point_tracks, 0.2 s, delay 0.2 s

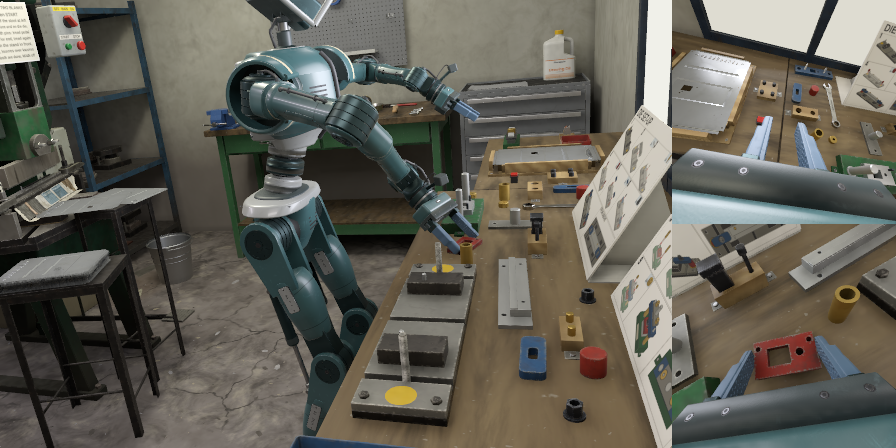R 296 39 1346, 65 72 -22, -60 31 -74, 83. L 416 -326 1754, 83 55 -11, -34 33 -88, 32. Base. Camera 502, -12 -94 -31
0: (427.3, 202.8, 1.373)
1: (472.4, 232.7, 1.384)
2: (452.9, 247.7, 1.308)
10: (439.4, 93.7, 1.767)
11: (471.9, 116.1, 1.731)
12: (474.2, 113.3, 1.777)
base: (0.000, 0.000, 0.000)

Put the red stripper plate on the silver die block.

0: (425.5, 182.3, 1.367)
1: (469.8, 212.7, 1.379)
2: (453.5, 225.4, 1.308)
10: (439.5, 93.6, 1.767)
11: (472.0, 116.1, 1.730)
12: (474.3, 113.3, 1.777)
